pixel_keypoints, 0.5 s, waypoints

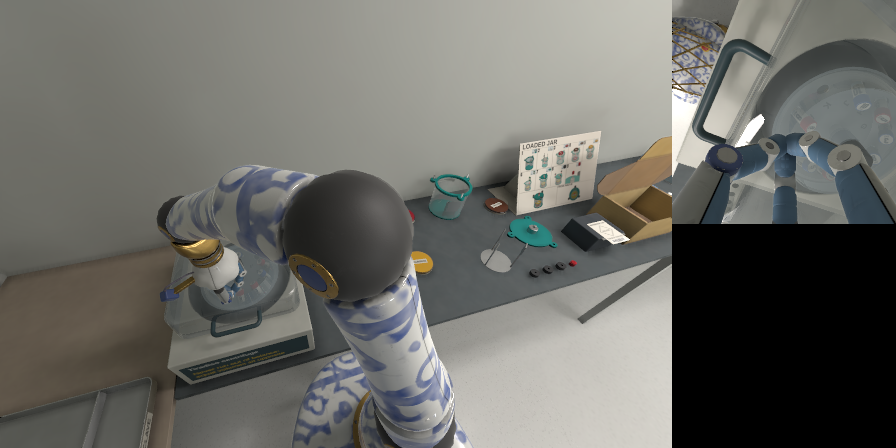R -240 153 611, -2 64 77, -28 -74 61, 0, tips 0 -4 146, 6 5 146, -6 5 146. Base. Camera 771, 0 -71 -71

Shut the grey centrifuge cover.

R377557502395609493394587510t500517490i478486484m522486484 B500500500
